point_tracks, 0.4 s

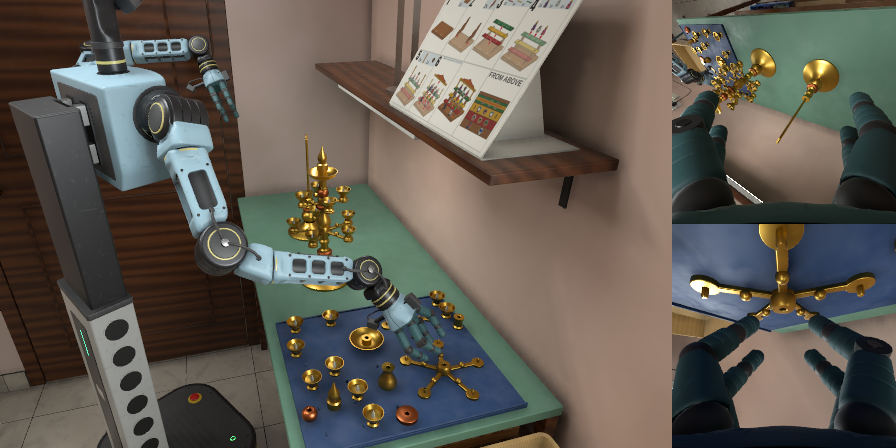R 211 264 1036, 70 71 7, 35 -43 83, 43, tips 19 -29 131, 19 29 131, -19 28 131, -19 -28 131. L -349 -366 1526, 41 91 -2, -7 5 100, 112, tips 19 66 131, 19 -66 131, -19 -66 131, -19 66 131. Base. Camera 782, -1 -89 -45
0: (393.5, 304.9, 1.027)
1: (428.4, 352.7, 1.010)
2: (433.7, 334.3, 1.061)
3: (0.019, -0.029, 0.131)
4: (0.019, 0.029, 0.131)
5: (-0.019, 0.028, 0.131)
6: (-0.019, -0.028, 0.131)
10: (211.7, 76.2, 1.528)
11: (230.1, 115.4, 1.592)
12: (223.6, 103.6, 1.461)
13: (0.019, 0.066, 0.131)
14: (0.019, -0.066, 0.131)
15: (-0.019, -0.066, 0.131)
16: (-0.019, 0.066, 0.131)
base: (0.000, 0.000, 0.000)

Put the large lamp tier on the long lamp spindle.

0: (402.2, 313.0, 1.028)
1: (437.1, 360.9, 1.011)
2: (442.0, 342.2, 1.063)
3: (0.018, -0.029, 0.131)
4: (0.019, 0.030, 0.131)
10: (211.7, 76.1, 1.528)
11: (230.0, 115.4, 1.592)
12: (223.5, 103.6, 1.460)
